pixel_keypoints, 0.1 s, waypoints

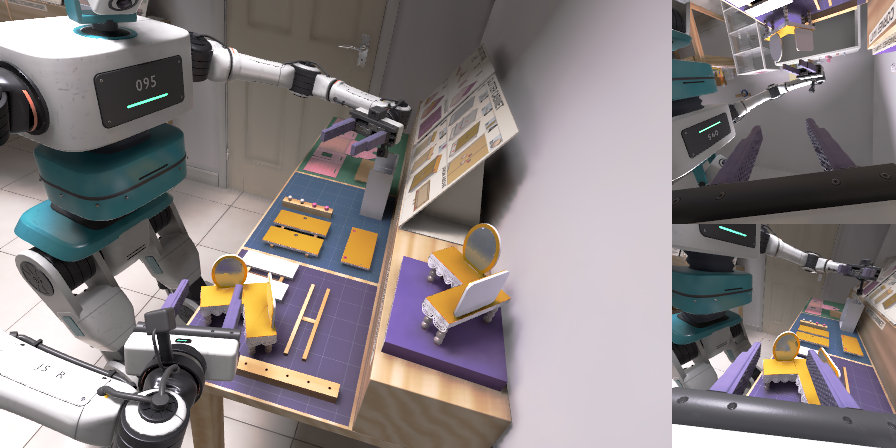R -199 108 624, -7 -37 93, 99 11 12, 73. L 10 -178 850, -59 41 -70, 79 45 -41, 70. Base. Camera 1441, 15 -80 -59

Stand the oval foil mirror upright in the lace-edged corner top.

R321678380329601418391618403 L533357500520388500488365501 B500500500
